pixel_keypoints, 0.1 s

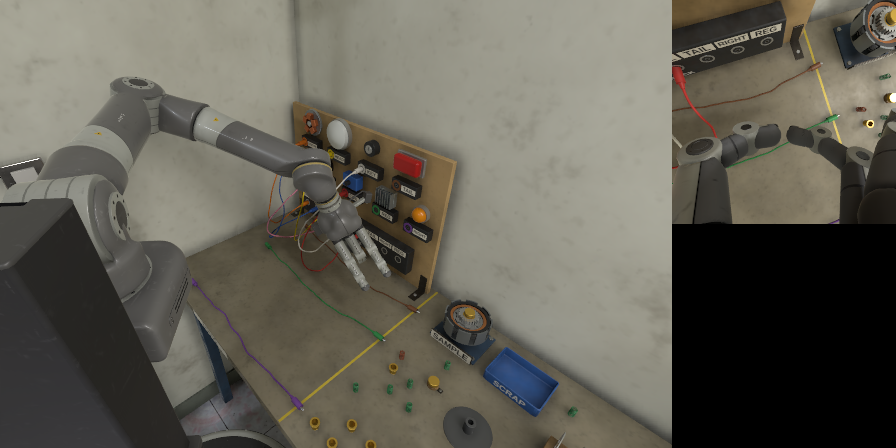R 56 79 965, 39 71 58, 34 48 -81, 5, tips 0 -16 158, 30 122 159, 0 13 160, -30 124 158. Base. Camera 798, 0 -82 -58

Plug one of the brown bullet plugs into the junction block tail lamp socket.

R515516500531558500536569493t500500500i500504496m500501501r500501499 B500500500
